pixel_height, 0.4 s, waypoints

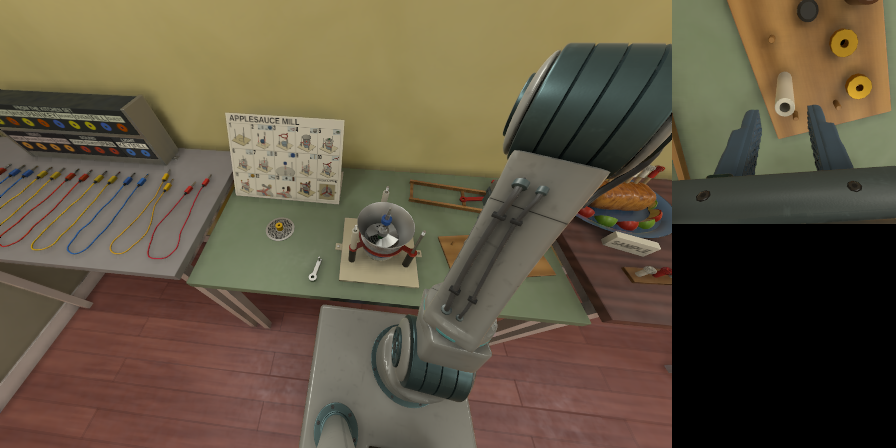R 434 529 385, 0 100 0, -14 0 -99, 36. Base. Camera 651, 0 81 59, 100 0 0

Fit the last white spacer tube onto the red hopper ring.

R476231079499500500500 B500500500
